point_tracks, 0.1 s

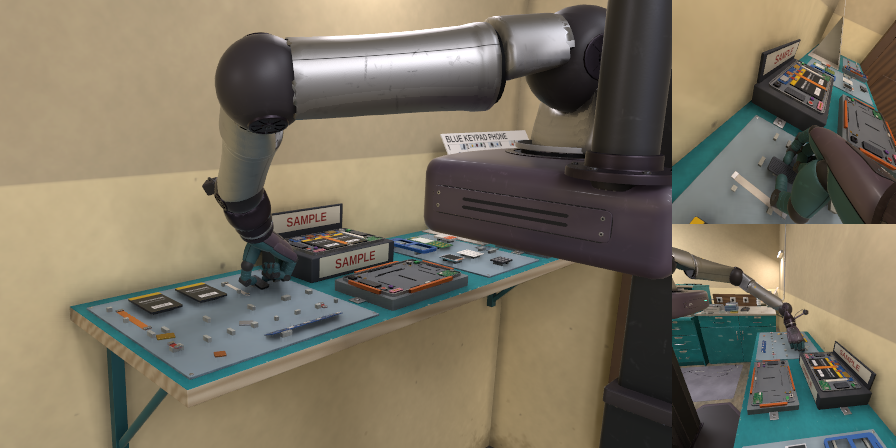R -142 115 1120, -26 90 34, 67 -9 74, 7, tips 18 30 107, 18 61 107, 7 44 72, -10 40 63, -21 40 57. Base. Camera 355, 3 -98 -21
0: (273.0, 226.6, 1.079)
1: (252.7, 286.0, 1.110)
2: (263.9, 283.6, 1.130)
3: (0.018, 0.030, 0.107)
4: (0.018, 0.061, 0.107)
5: (0.007, 0.044, 0.072)
6: (-0.010, 0.040, 0.063)
7: (-0.021, 0.040, 0.057)
base: (0.000, 0.000, 0.000)

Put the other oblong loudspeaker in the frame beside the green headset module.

0: (272.8, 221.5, 1.077)
1: (254.1, 280.9, 1.110)
2: (262.3, 279.2, 1.125)
3: (0.018, 0.033, 0.105)
4: (0.019, 0.056, 0.106)
5: (0.007, 0.044, 0.069)
6: (-0.010, 0.040, 0.061)
7: (-0.021, 0.040, 0.055)
